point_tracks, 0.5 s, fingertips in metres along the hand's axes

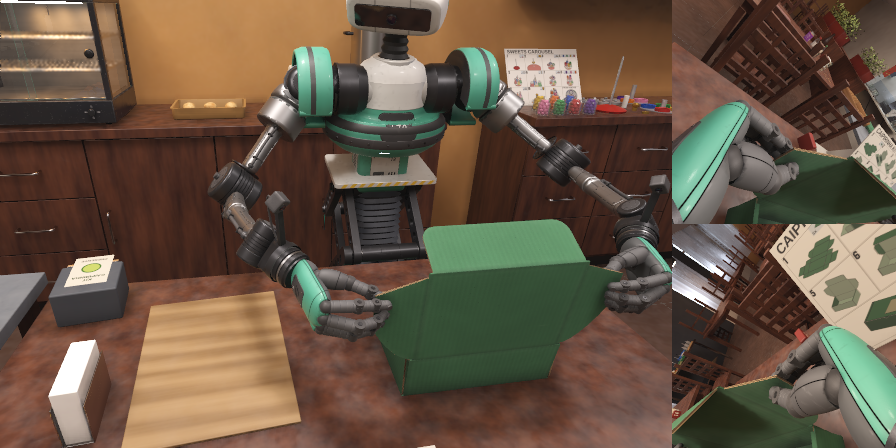R 63 114 620, 99 16 1, -9 60 -80, 2, tips 15 35 125, 21 50 126, 4 53 125, -13 55 122, -28 53 110. L 428 97 686, -91 29 -29, -41 -57 71, 2, tips 15 -35 125, 21 -51 125, 4 -53 125, -13 -56 122, -28 -57 109. Base. Camera 1331, 2 -90 -44
0: (295.5, 290.7, 0.618)
1: (380.2, 298.6, 0.629)
2: (380.1, 310.4, 0.611)
3 thumb: (0.015, 0.035, 0.125)
4 index: (0.021, 0.050, 0.126)
5 middle: (0.004, 0.053, 0.125)
6 ring: (-0.013, 0.055, 0.122)
7 little: (-0.028, 0.053, 0.110)
10: (664.9, 261.0, 0.721)
11: (605.3, 280.7, 0.693)
12: (617.5, 290.2, 0.678)
13 thumb: (0.015, -0.035, 0.125)
14 index: (0.021, -0.051, 0.125)
15 middle: (0.004, -0.053, 0.125)
16 ring: (-0.013, -0.056, 0.122)
17 little: (-0.028, -0.057, 0.109)
base: (0.000, 0.000, 0.000)

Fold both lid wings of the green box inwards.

0: (298.8, 276.9, 0.645)
1: (380.1, 291.8, 0.644)
2: (378.5, 301.7, 0.628)
3 thumb: (0.016, 0.049, 0.121)
4 index: (0.021, 0.045, 0.123)
5 middle: (0.004, 0.052, 0.124)
6 ring: (-0.012, 0.051, 0.121)
7 little: (-0.028, 0.050, 0.109)
10: (647.5, 250.6, 0.743)
11: (595.9, 275.0, 0.706)
12: (607.8, 283.1, 0.692)
13 thumb: (0.016, -0.046, 0.121)
14 index: (0.020, -0.045, 0.123)
15 middle: (0.004, -0.052, 0.124)
16 ring: (-0.013, -0.054, 0.121)
17 little: (-0.028, -0.056, 0.109)
